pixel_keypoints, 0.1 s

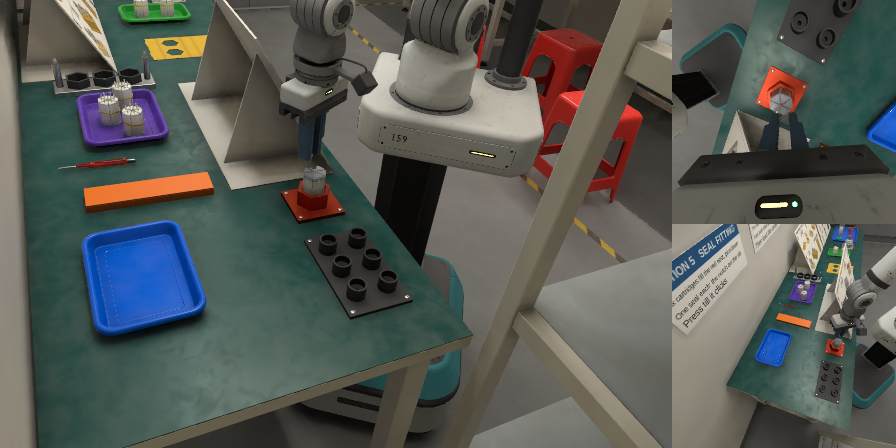R -41 -119 897, -11 78 62, -57 47 -68, 14. Camera 579, 10 -78 -62

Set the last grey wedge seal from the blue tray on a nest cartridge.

R485278508484379506473389510
